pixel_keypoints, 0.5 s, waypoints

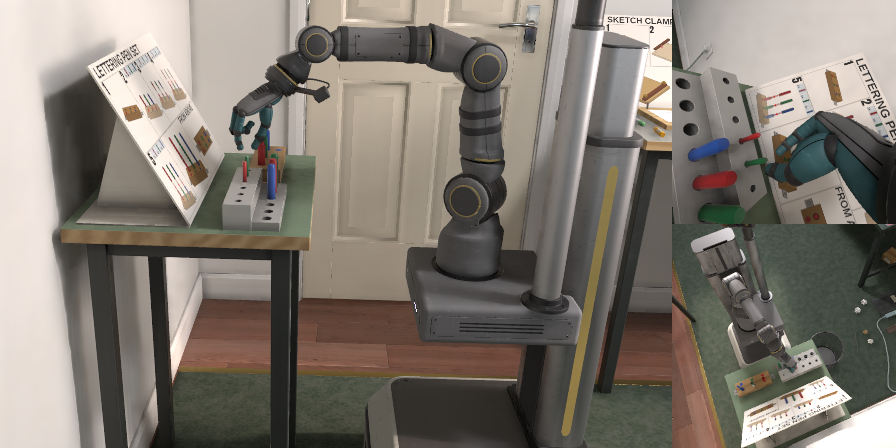R -161 -146 1349, -20 85 50, -86 9 -50, 7, tips 13 25 105, 13 53 106, 6 36 63. Base. Camera 472, 4 -93 -37

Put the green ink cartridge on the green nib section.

R420304506419394507403396504t500500500i500500500m500500500
